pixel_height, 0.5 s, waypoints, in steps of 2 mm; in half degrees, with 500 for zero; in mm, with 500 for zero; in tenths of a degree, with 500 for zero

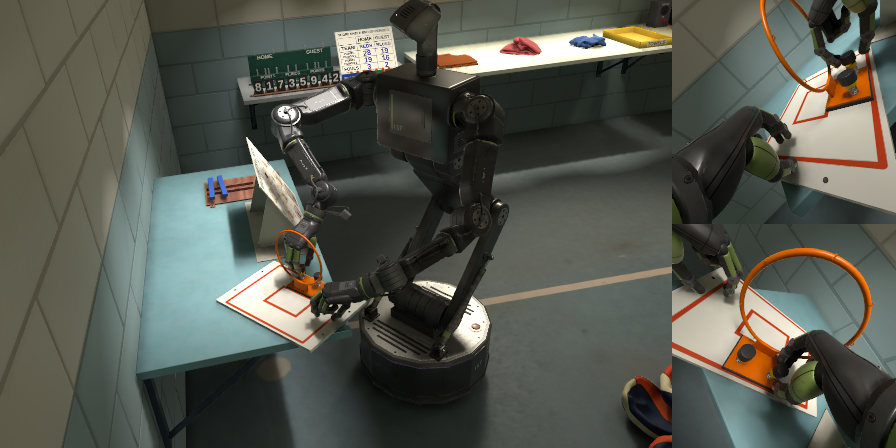R -154 954 1388, -9 100 -3, -68 -8 -73, 27, tips 14 26 124, 24 69 125, 6 69 125, -9 40 66, -21 39 59. L -83 985 1199, -41 91 3, 91 41 -9, 30, tips 15 -25 124, 24 -69 125, 6 -70 125, -10 -40 66, -22 -39 59. Base. Camera 1724, -3 51 86, 100 6 0

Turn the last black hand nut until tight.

R301265384505454501491t501506500i500493500m500500500r500500499l500500500 L327315365499501500513t499513501i500500500m500500500r500500500l500500500 B501500500
